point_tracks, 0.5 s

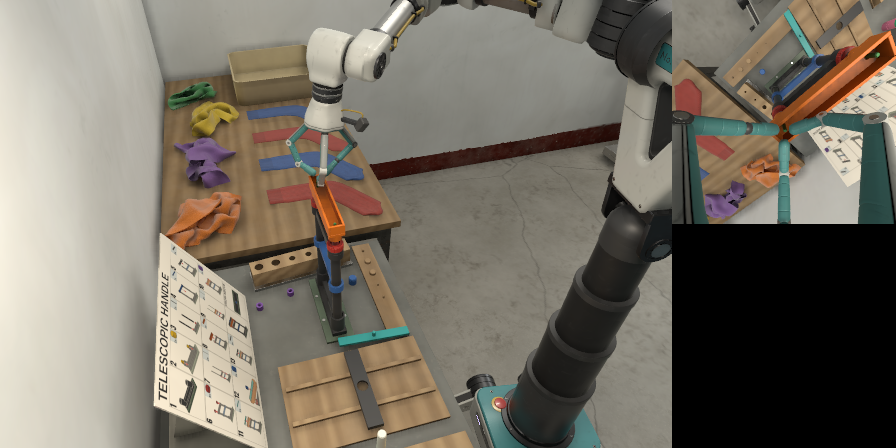R -39 -86 1043, -10 80 60, -83 27 -49, 16, tips 0 -14 167, 13 7 167, -13 8 167. Base. Camera 951, -2 -76 -65
0: (322.2, 135.3, 0.971)
1: (324.4, 182.6, 1.052)
2: (310.7, 186.2, 1.034)
3: (0.000, -0.014, 0.167)
4: (0.013, 0.007, 0.167)
5: (-0.013, 0.008, 0.167)
base: (0.000, 0.000, 0.000)

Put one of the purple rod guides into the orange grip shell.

0: (321.9, 131.3, 0.965)
1: (326.6, 178.5, 1.049)
2: (307.8, 183.4, 1.025)
3: (0.000, -0.021, 0.167)
4: (0.019, 0.011, 0.168)
5: (-0.019, 0.011, 0.168)
